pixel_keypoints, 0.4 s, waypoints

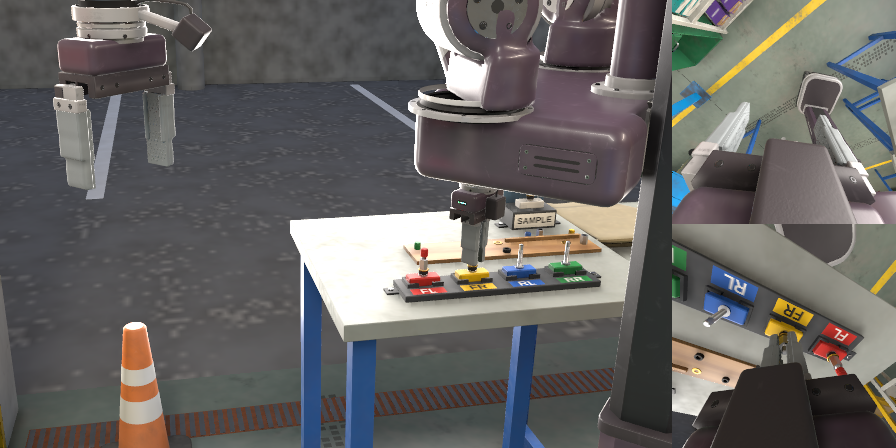R 239 54 1390, -1 94 34, -66 25 -71, 12. L -211 -60 791, -1 94 33, 53 -27 80, 94. Base. Camera 562, 1 -94 -33

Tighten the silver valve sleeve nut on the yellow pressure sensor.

R640447501642539504628551497 L278224500328391500242427500 B500500500
